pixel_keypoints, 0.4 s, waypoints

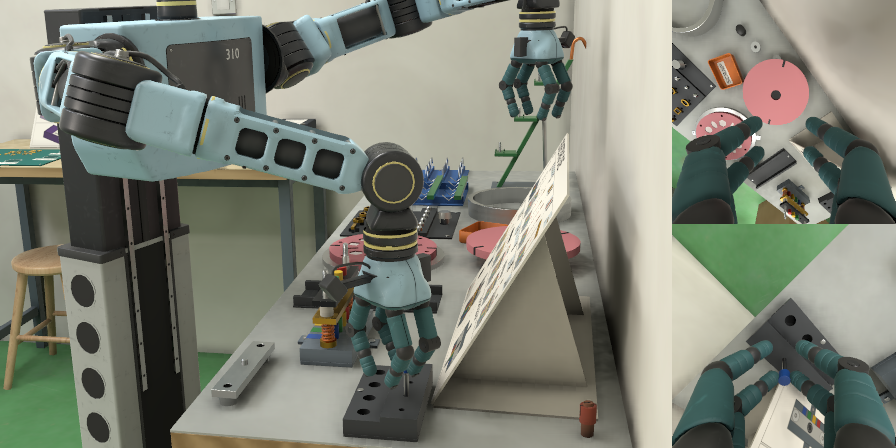R 66 162 995, 4 97 25, -58 -19 79, 23, tips 19 -19 131, 19 20 131, -19 13 129, -19 -13 130. L 339 -195 1486, 4 97 25, 60 18 -78, 44, tips 18 30 131, 19 -30 131, -19 -30 131, -19 30 131. Base. Camera 1302, -4 -97 -25

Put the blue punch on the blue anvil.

R545455536560608539535597531t500500499i500500500m500495498r500505499 L698221500711330501683326499t500499500i500500500m500500500r500499500 B500500500
